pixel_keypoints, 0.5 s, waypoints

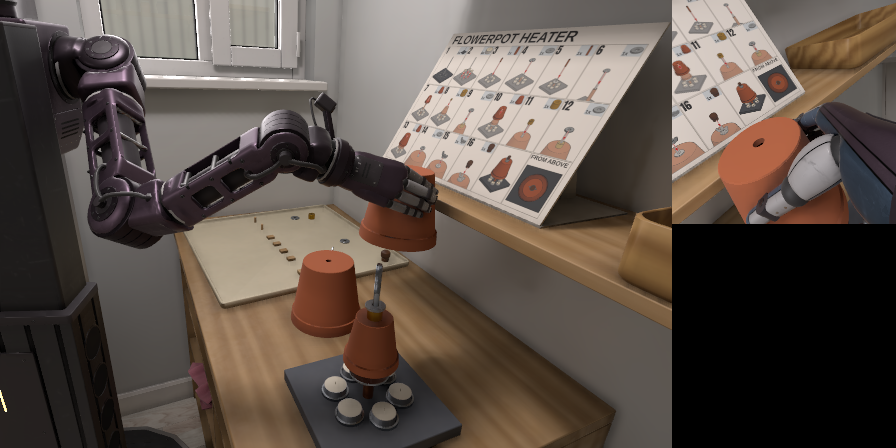R 99 -55 628, 45 22 87, 84 22 -49, 81, tips 12 -9 103, 17 89 104, 3 89 105, -11 88 102, -24 82 88. Base. Camera 1319, 5 -93 -37

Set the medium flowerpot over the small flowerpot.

R508435380519461401577480399t502550499i500476504m501480500r501490502l500500500
